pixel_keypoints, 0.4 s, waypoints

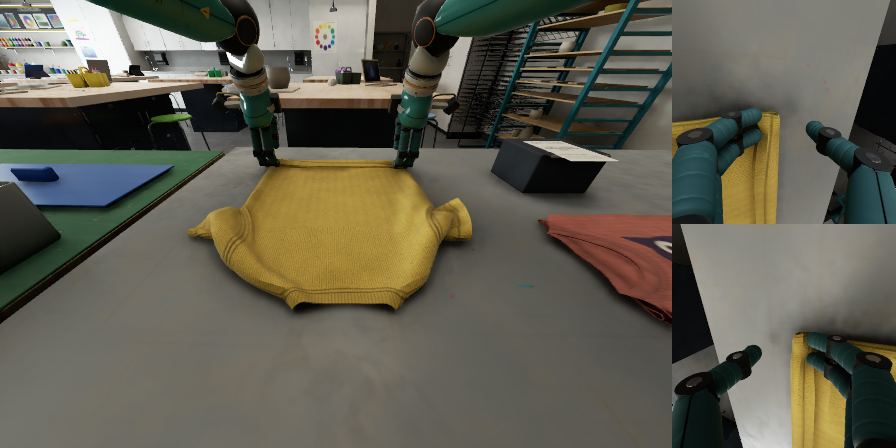R 150 -168 528, 0 52 85, -1 85 -52, 45, tips 0 -32 145, 12 31 147, -12 31 147. L -148 -170 529, 1 52 86, 1 -86 52, 44, tips 0 31 146, 12 -30 147, -12 -31 146. Base. Head 0 35. Camera 197, 0 -82 -57

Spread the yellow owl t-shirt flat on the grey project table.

R579302478562370477566394481t500499500i500500500m500499500 L419300477438366483432396471t500500500i500500500m500500500 B500500500
